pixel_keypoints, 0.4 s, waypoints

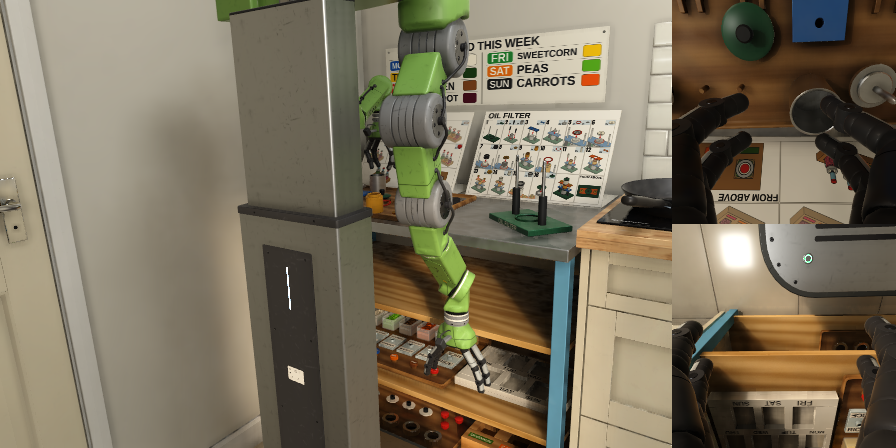R 305 385 1364, 6 97 25, -77 -12 62, 126, tips 18 -74 147, 18 74 147, -18 74 147, -18 -74 147. L 164 -204 1854, 7 96 26, -72 -13 68, 57, tips 19 37 146, 18 -37 147, -18 -37 147, -18 37 146. Base. Camera 1247, -6 -97 -25

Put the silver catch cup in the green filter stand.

R619660500646737500593712500i500500500 L538360516530412516550413515t500499500i500500500m500499500r500501500 B500500500
